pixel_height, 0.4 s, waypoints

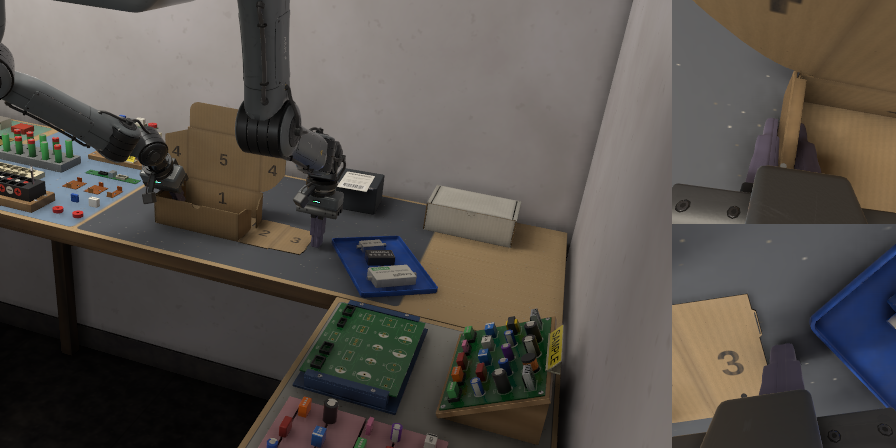R 19 720 1447, 0 100 1, 95 0 -31, 0. L -333 710 1589, 18 83 53, 95 0 -31, 13. Base. Camera 736, 4 42 91, 100 -9 0

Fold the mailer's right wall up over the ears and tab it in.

R314241012500500500500 L175202019502500499487 B500500500
